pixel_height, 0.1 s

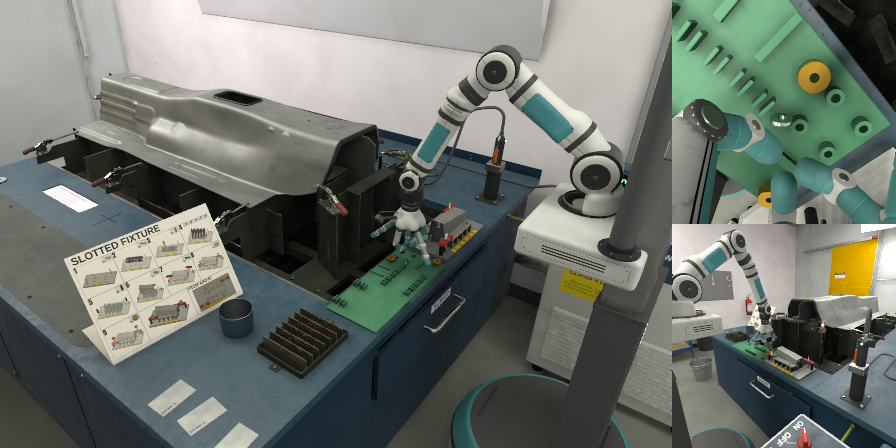R 231 918 1429, 0 100 0, 72 0 70, 15, tips 0 -16 133, 113 -37 129, 9 12 133, -9 13 133, -112 -37 129. Base. Camera 996, 0 50 87, 100 0 0

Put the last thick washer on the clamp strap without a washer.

R406247079500552501501t500500500i500500500m500501500r500500500l500500500 B500500500
